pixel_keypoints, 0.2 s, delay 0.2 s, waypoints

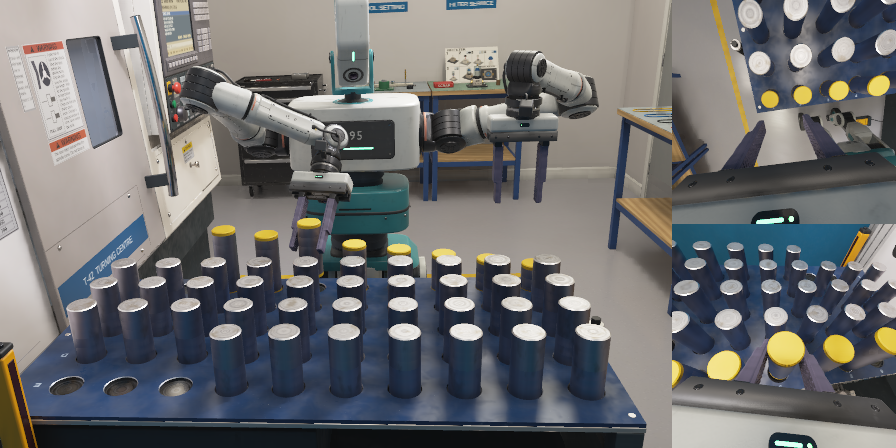R -60 45 1294, -20 90 -39, -94 -7 32, 50. L 373 -57 1268, 4 94 34, -100 1 8, 70. Camera 579, -4 -94 -34

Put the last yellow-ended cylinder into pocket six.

R483471507483548508460545505 L683371501657457501701456501
